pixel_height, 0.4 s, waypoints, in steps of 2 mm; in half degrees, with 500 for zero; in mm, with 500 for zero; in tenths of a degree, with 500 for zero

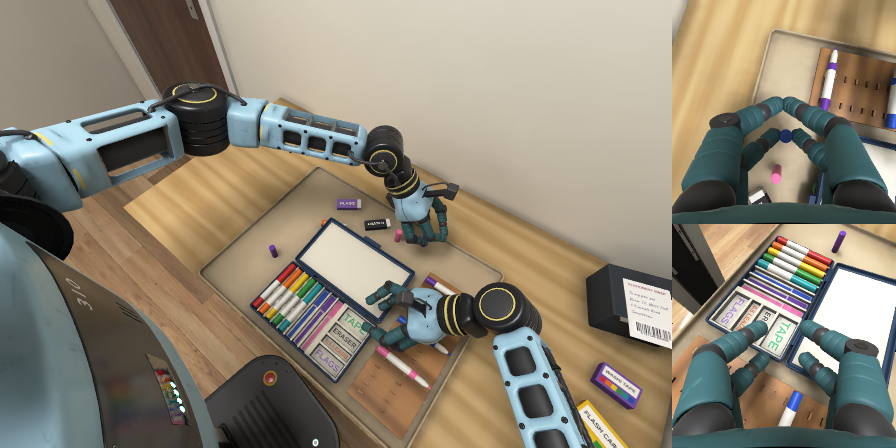R 56 571 180, -72 67 21, 19 -10 98, 29, tips 19 -23 131, 19 23 131, -19 23 131, -19 -23 131. L 183 558 344, 52 82 -25, -44 1 -90, 0, tips 19 5 131, 19 -7 131, -19 -11 131, -19 15 131. Base. Camera 1431, -3 83 56, 100 3 0

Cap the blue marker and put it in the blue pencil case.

R414322423491550506499i500501500m500500500r500501500 L436225453500501500500t500497499i500505498m500506498r500494498 B500500500
